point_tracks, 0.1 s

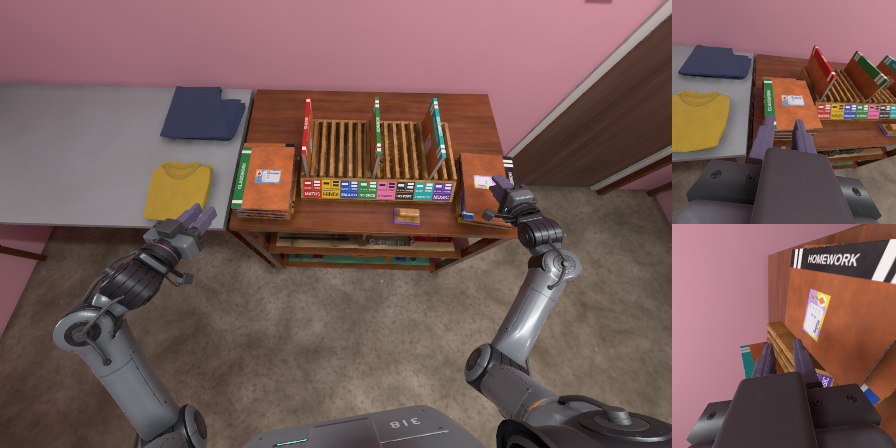R 490 -122 741, -3 -71 71, 23 68 69, 28. L -317 -28 584, 22 -66 72, 97 22 -9, 28. Base. Camera 789, 0 -36 -93
0: (517.9, 209.2, 0.656)
1: (497.7, 176.4, 0.724)
2: (494.1, 188.9, 0.757)
10: (167.0, 247.6, 0.497)
11: (212.1, 213.4, 0.582)
12: (193.7, 209.1, 0.586)
base: (0.000, 0.000, 0.000)

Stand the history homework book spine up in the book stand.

0: (520.5, 216.3, 0.684)
1: (502.7, 183.1, 0.748)
2: (496.9, 194.8, 0.783)
10: (167.2, 247.6, 0.497)
11: (212.2, 213.3, 0.582)
12: (193.8, 209.0, 0.586)
